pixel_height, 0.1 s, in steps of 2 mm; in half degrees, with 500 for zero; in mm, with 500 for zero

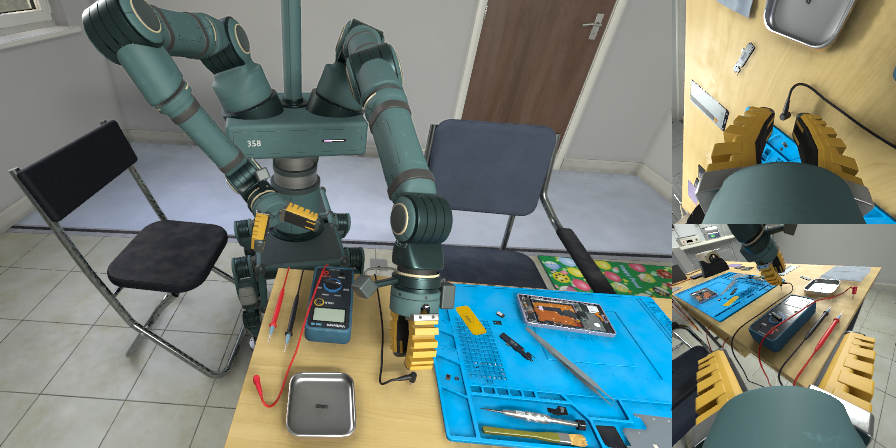R -72 445 606, 58 26 -77, -80 0 -60, 87. L 126 465 355, -3 87 -49, -22 48 85, 24. Camera 1272, 2 56 83, 100 -4 0

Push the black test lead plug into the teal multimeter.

L409354403499500499498
